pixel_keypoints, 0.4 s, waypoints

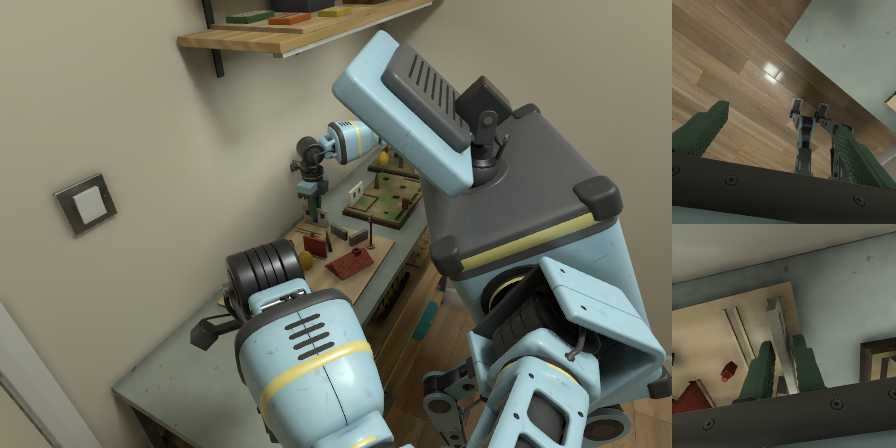R -65 -40 1290, 5 83 56, 47 -52 72, 21. L -67 230 555, 5 83 55, 9 -56 83, 110. Base. Camera 741, -4 -83 -56

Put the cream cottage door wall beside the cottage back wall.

R476430500478483506480478494 B500500500
